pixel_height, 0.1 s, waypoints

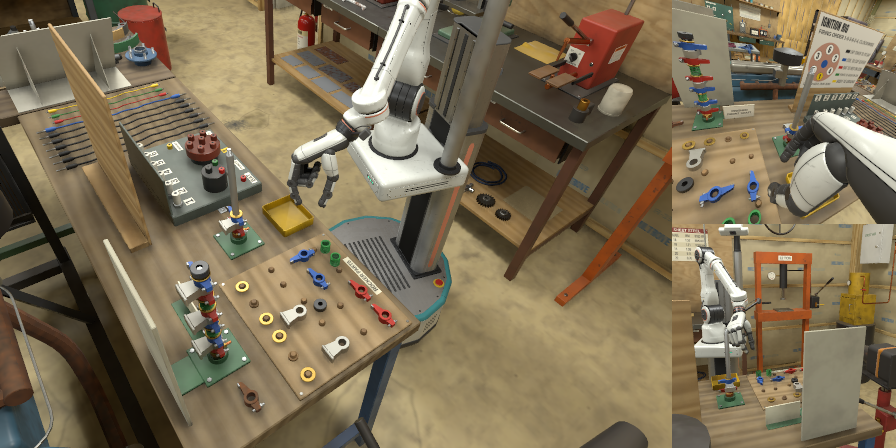R -7 813 902, -2 92 -39, -100 -1 3, 24, tips 22 35 176, 21 98 178, 9 62 106, -14 57 94, -31 56 84. Base. Camera 983, 5 71 71, 100 -8 0

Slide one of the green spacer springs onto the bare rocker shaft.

R321214142500505499499t500499500i500500500m500501500r500500500l501499500 B500499500
